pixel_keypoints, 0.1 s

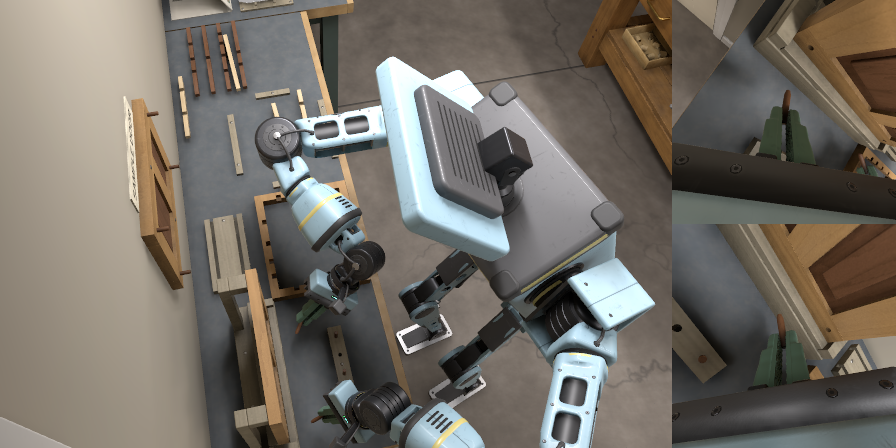R -70 208 1354, -62 64 46, -78 -44 -44, 7. L -19 390 1255, -51 31 80, -53 -85 -2, 7. Base. Camera 1374, 0 -48 -87

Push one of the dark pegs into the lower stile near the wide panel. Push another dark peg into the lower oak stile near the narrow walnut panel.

R499591501467639499461631505 L519775504483780499487793497 B500500500
